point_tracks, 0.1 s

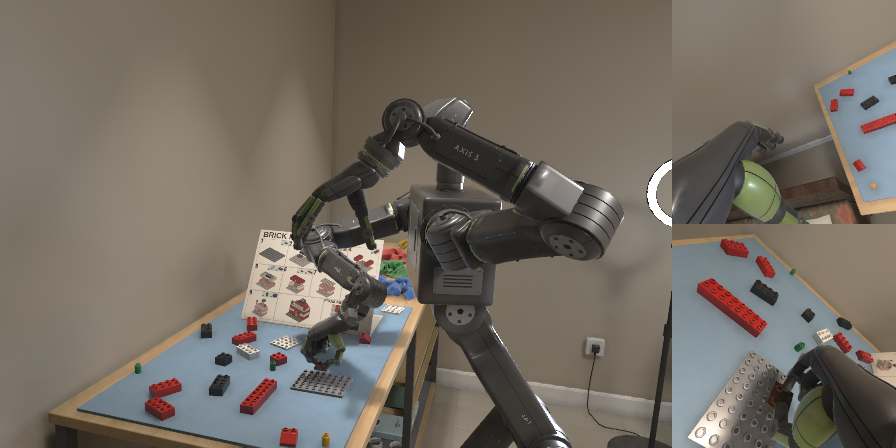R -33 344 1280, -3 98 18, -96 -8 25, 8, tips 18 31 107, 18 62 109, 6 45 62, -10 43 56, -22 42 51. L -1 29 874, -3 98 18, 100 3 -3, 96, tips 15 12 123, 21 -106 124, 4 -106 125, -13 -107 122, -28 -104 102. Base. Camera 1410, 3 -98 -18
0: (322.7, 318.0, 1.258)
1: (326.8, 365.9, 1.276)
2: (315.7, 364.3, 1.284)
3: (0.018, 0.031, 0.107)
4: (0.018, 0.062, 0.109)
5: (0.006, 0.045, 0.062)
6: (-0.010, 0.043, 0.056)
7: (-0.022, 0.042, 0.051)
10: (336.7, 168.0, 0.853)
11: (369.8, 242.0, 0.873)
12: (299.6, 239.5, 0.876)
13: (0.015, 0.012, 0.123)
14: (0.021, -0.106, 0.124)
15: (0.004, -0.106, 0.125)
16: (-0.013, -0.107, 0.122)
17: (-0.028, -0.104, 0.102)
base: (0.000, 0.000, 0.000)

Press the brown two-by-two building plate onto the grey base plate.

0: (323.3, 325.4, 1.260)
1: (325.6, 373.0, 1.279)
2: (317.7, 371.7, 1.284)
3: (0.018, 0.036, 0.104)
4: (0.019, 0.056, 0.106)
7: (-0.022, 0.042, 0.050)
10: (337.0, 167.8, 0.853)
11: (370.0, 241.8, 0.873)
12: (299.9, 239.4, 0.876)
